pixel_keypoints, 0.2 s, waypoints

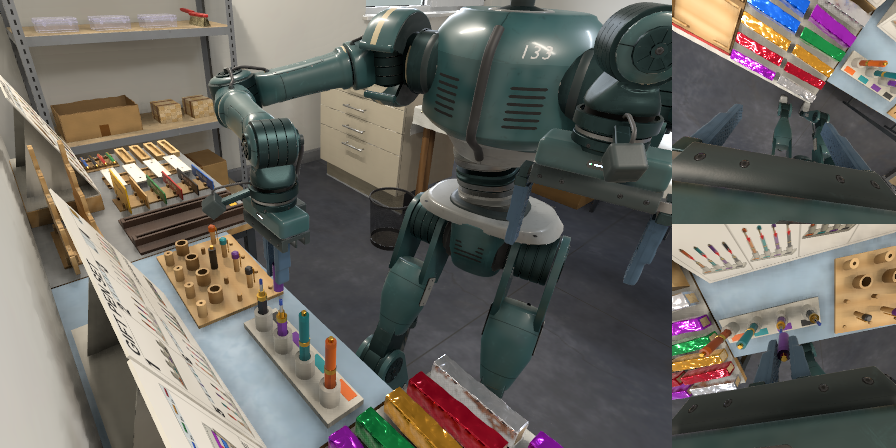R -91 74 665, -3 86 51, -62 -41 67, 15. L 254 28 465, -2 86 51, -80 -32 51, 110. Base. Camera 1355, 2 -86 -51

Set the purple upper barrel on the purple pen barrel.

R440477502446583509439574494 L768380500 B500500500
